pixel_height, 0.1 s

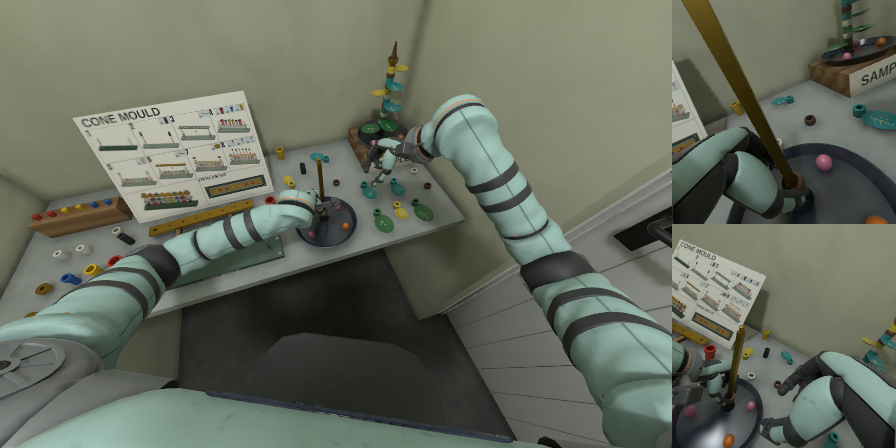R 74 357 370, -40 91 -13, -31 0 95, 19, tips 13 18 105, 13 61 105, 5 37 62. L -45 525 405, 39 91 15, 36 0 -93, 11, tips 12 -23 105, 12 -55 105, 6 -38 53. Base. Camera 574, -1 83 56, 100 1 0

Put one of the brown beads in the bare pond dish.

R370174217500500500501t500500500i500500500m500500500 L322212032500500500489t501490498i501509497m500500500 B500500500
